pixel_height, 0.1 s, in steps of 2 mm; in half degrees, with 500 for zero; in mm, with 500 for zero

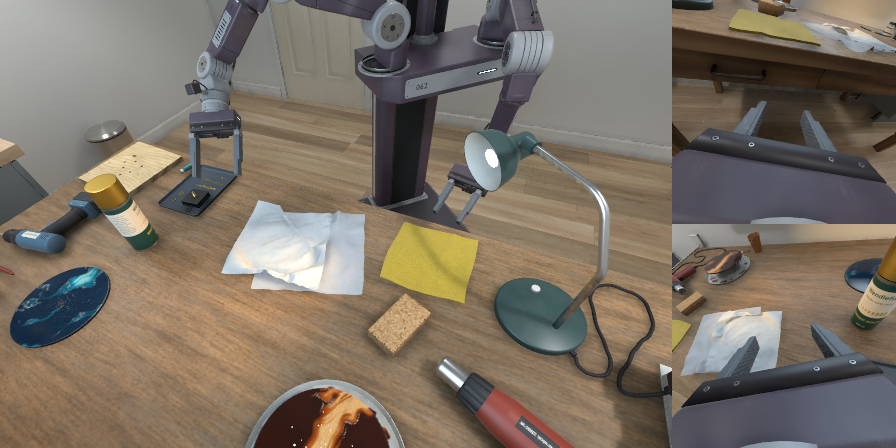R -324 454 629, 1 61 -79, -100 0 -1, 90. L 264 664 649, -59 42 -68, -75 0 66, 60. Camera 1351, -6 72 69, 100 8 0

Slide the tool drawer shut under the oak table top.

done
